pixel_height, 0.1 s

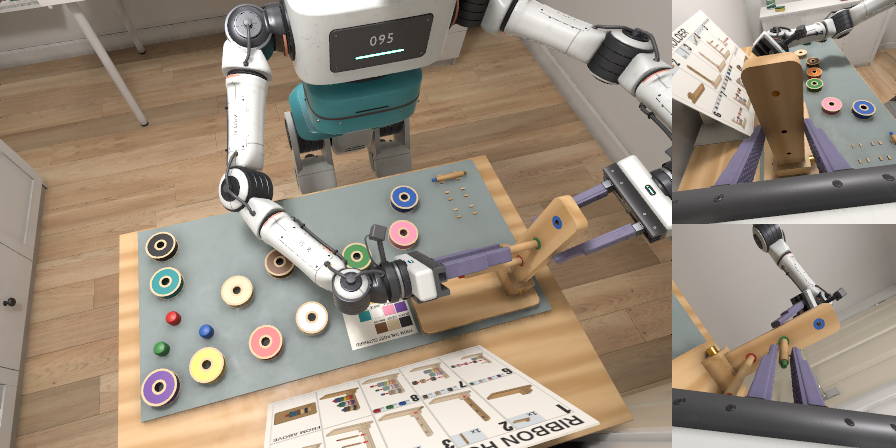R 272 612 279, 97 -2 25, 13 -81 -58, 20. L 363 603 303, -80 57 -21, -25 0 97, 60. Base. Camera 799, -1 88 48, 100 1 0

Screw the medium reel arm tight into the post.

R497252187489500497489 L550238196500500500490 B500500500
